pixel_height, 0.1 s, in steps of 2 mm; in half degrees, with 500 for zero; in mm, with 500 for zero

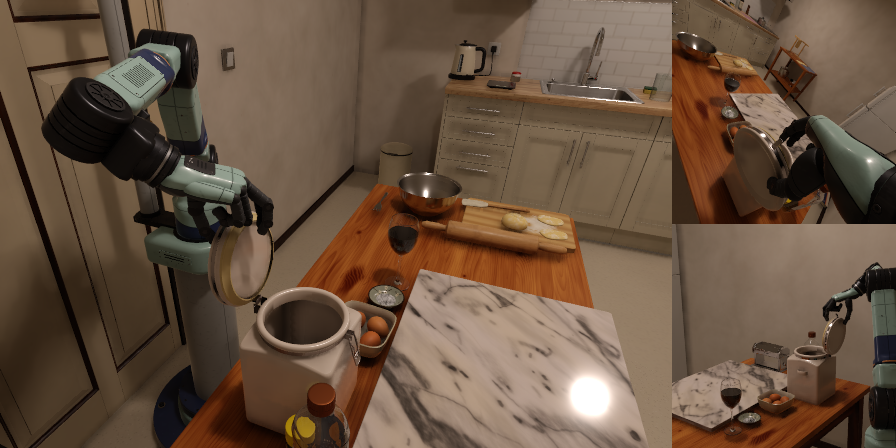R -140 318 559, 18 97 13, 95 -21 21, 57, tips 15 12 124, 24 85 125, 6 85 125, -10 40 66, -22 39 59. Camera 1410, 2 48 88, 100 -3 0

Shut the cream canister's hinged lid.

R255234546496503525499t499500500m500500500r500500499l500500499
